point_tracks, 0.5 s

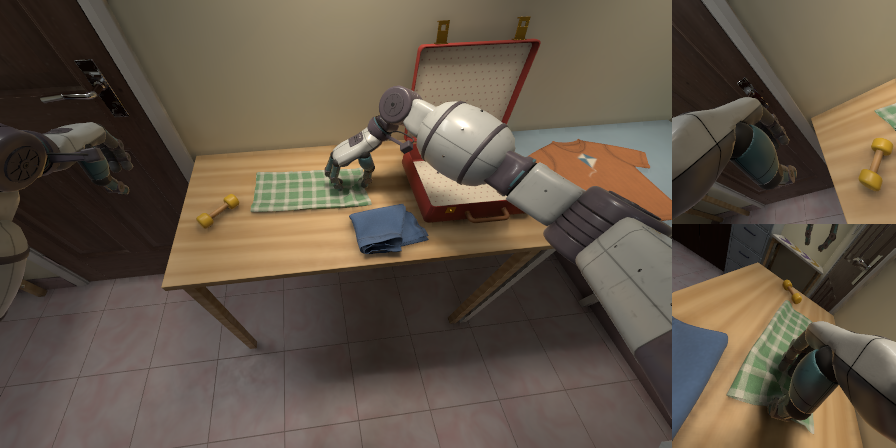R 36 -118 804, -1 59 81, -100 5 -5, 51, tips 21 11 153, 30 82 154, 6 82 154. L -460 -104 589, -6 42 91, 28 88 -39, 41, tips 22 -27 153, 29 -88 155, 6 -88 155. Base. Head -6 54. Camera 600, 0 -59 -81
0: (349.7, 149.1, 0.707)
1: (359.5, 181.8, 0.806)
2: (335.3, 182.9, 0.802)
3: (0.021, 0.011, 0.153)
4: (0.030, 0.082, 0.154)
5: (0.006, 0.082, 0.154)
10: (74.9, 134.4, 0.480)
11: (119.2, 186.0, 0.577)
12: (119.9, 163.0, 0.601)
13: (0.022, -0.027, 0.153)
14: (0.029, -0.088, 0.155)
15: (0.006, -0.088, 0.155)
base: (0.000, 0.000, 0.000)
head: (-0.104, 0.942)

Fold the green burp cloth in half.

0: (347.4, 150.9, 0.712)
1: (352.9, 183.6, 0.810)
2: (336.3, 184.1, 0.806)
3: (0.021, 0.016, 0.153)
4: (0.030, 0.073, 0.155)
5: (0.006, 0.073, 0.155)
10: (75.5, 134.5, 0.481)
11: (119.7, 186.1, 0.578)
12: (120.4, 163.0, 0.602)
14: (0.030, -0.089, 0.155)
